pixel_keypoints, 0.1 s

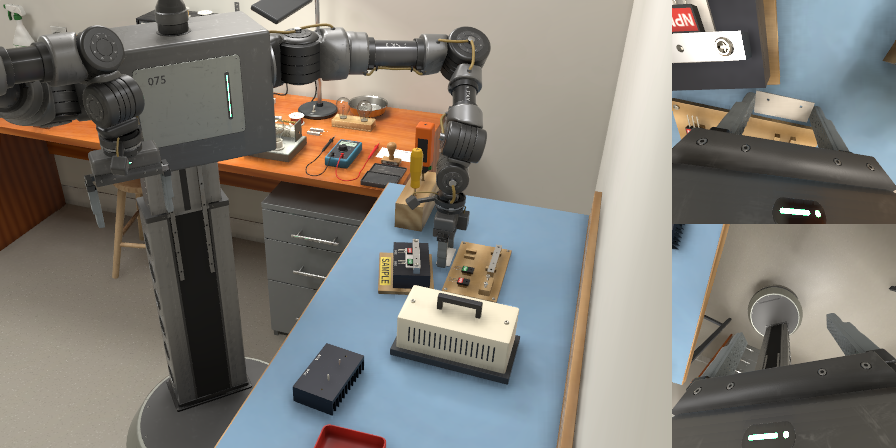R -356 -22 1253, 2 85 52, -91 23 -35, 110. L 257 67 1657, 1 85 52, 33 -49 80, 75. Base. Camera 941, -1 -85 -52

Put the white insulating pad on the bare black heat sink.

R288389500 L612458491613511489604540492 B500500500
